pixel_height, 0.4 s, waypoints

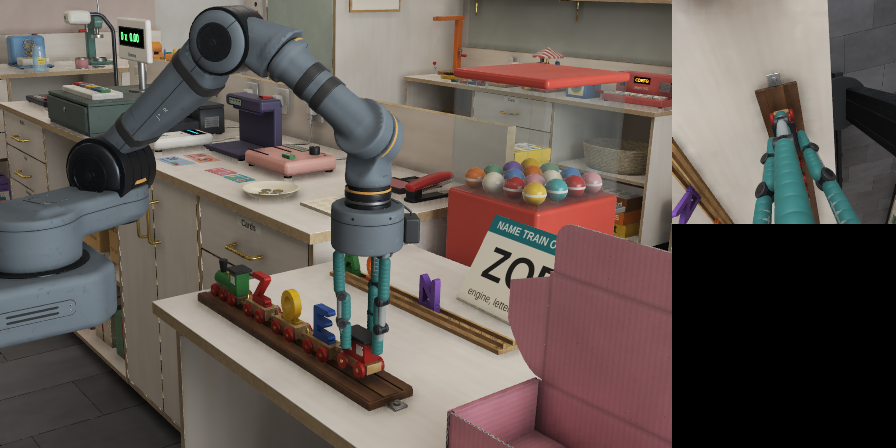R 46 494 1127, 0 100 1, -40 1 -92, 39. Base. Camera 572, 0 28 96, 100 -1 0

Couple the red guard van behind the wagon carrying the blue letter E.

R364343068500500500491
